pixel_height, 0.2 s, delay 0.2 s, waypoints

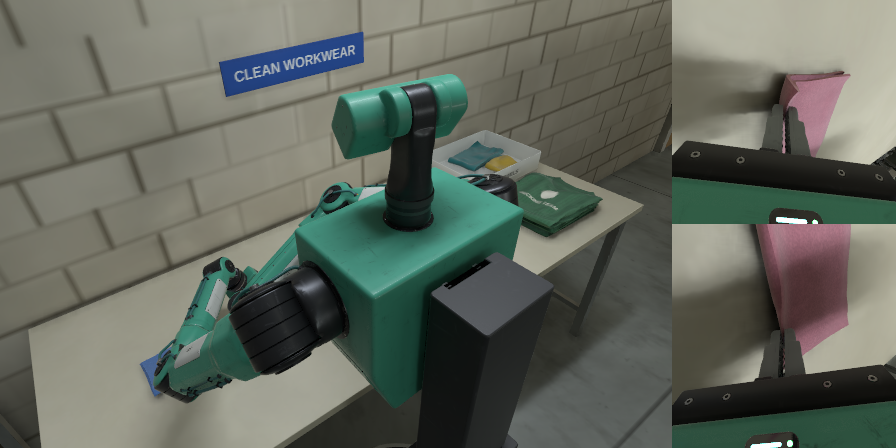R -187 995 861, 46 83 32, 68 -55 48, 3. L -286 996 1015, 46 82 33, 67 -57 48, 4. Base. Camera 1025, -3 58 81, 100 5 0

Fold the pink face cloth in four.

R289333024501500498501 L262297023501500498501 B500500500
